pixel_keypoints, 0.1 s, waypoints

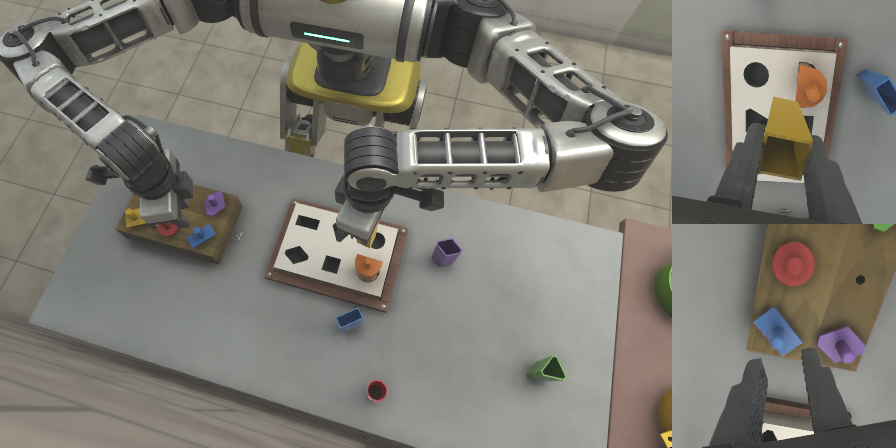R -268 -19 814, 4 38 93, -16 -91 38, 27. L 49 1 739, 4 37 93, -44 84 -31, 28. Base. Camera 895, -3 -37 -93

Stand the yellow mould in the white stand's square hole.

R274423516307489514307454514 L491474536489536531499501529 B500500500
